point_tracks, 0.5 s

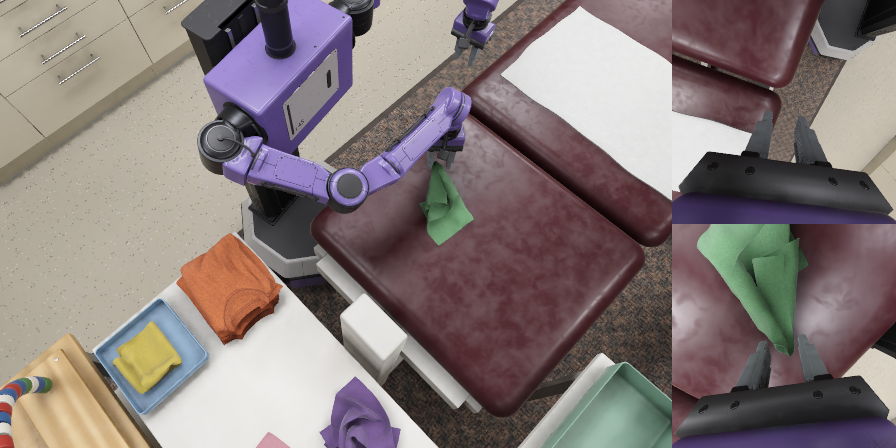R 284 -169 1377, 3 54 84, -100 -1 4, 40. L 352 -456 1363, 4 40 92, -80 -54 27, 32. Base. Camera 2024, -4 -40 -92
0: (444.9, 131.2, 1.276)
1: (449.2, 161.6, 1.376)
2: (427.2, 161.5, 1.379)
10: (474.0, 21.5, 1.253)
11: (456.2, 51.1, 1.370)
12: (472.9, 59.8, 1.356)
base: (0.000, 0.000, 0.000)

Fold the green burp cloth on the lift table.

0: (444.4, 138.5, 1.197)
1: (452.5, 167.3, 1.301)
2: (421.5, 166.2, 1.306)
10: (474.0, 21.4, 1.252)
11: (456.1, 51.1, 1.369)
12: (472.8, 59.7, 1.355)
